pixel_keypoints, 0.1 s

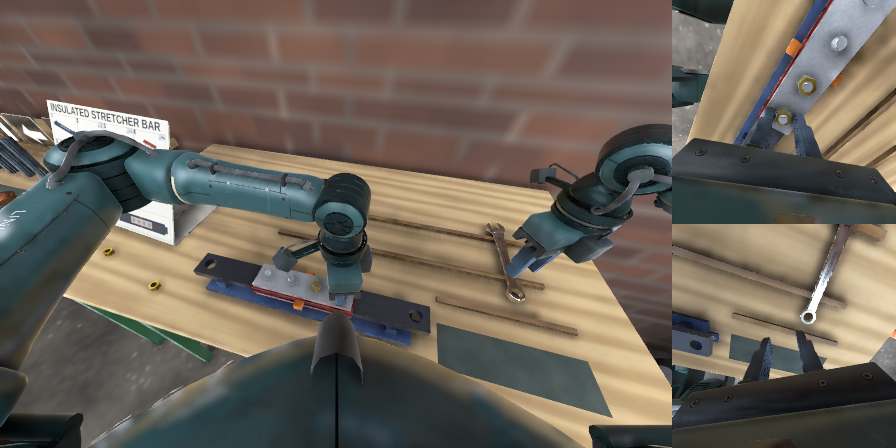R 330 75 393, 0 69 72, 97 -18 18, 34. L 9 123 420, 0 70 72, -8 -71 70, 28. Base. Head 0 46. Camera 461, 0 -70 -72

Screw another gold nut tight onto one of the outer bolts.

R738489501 L505538499498581496510612504
